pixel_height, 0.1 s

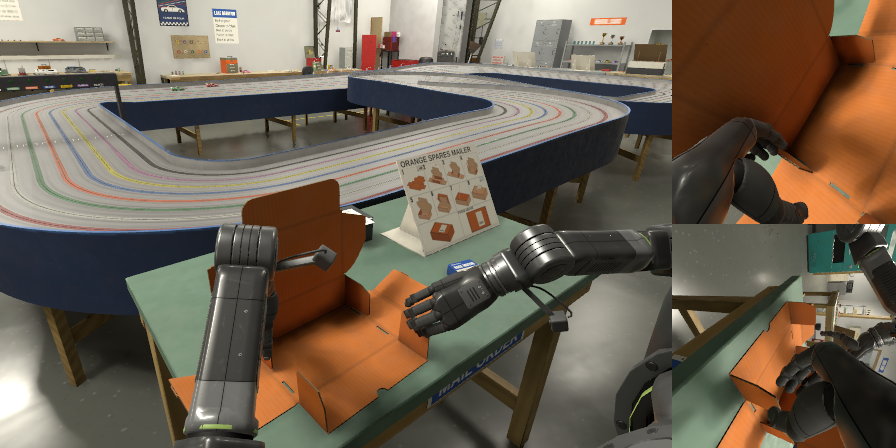R 165 452 579, -42 70 57, -75 8 -65, 25, tips 15 27 124, 21 67 126, 4 67 125, -13 67 122, -28 70 109. L -112 444 528, 2 100 -8, 22 -9 -97, 69, tips 15 -5 124, 21 -88 125, 3 -89 125, -13 -89 122, -28 -91 109. Base. Camera 534, 0 42 91, 100 -1 0

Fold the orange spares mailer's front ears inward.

R418322067500501500490t500505500i500494500m500496500r500494500l500495500 L264337086498500499502t500500500i500500500m501496501r500500500l500501500 B500500500
